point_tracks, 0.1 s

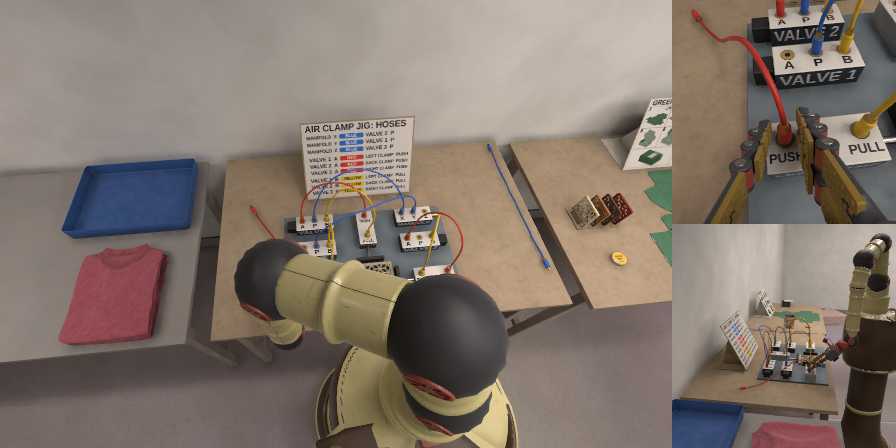R -123 196 1074, -1 -27 96, 100 -2 1, 28. Base. Camera 1106, 0 -51 -86
0: (293.9, 300.4, 0.958)
1: (290.7, 282.4, 1.074)
2: (305.2, 282.1, 1.074)
base: (0.000, 0.000, 0.000)

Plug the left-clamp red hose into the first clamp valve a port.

0: (294.0, 300.4, 0.959)
1: (290.8, 282.4, 1.074)
2: (305.3, 282.1, 1.074)
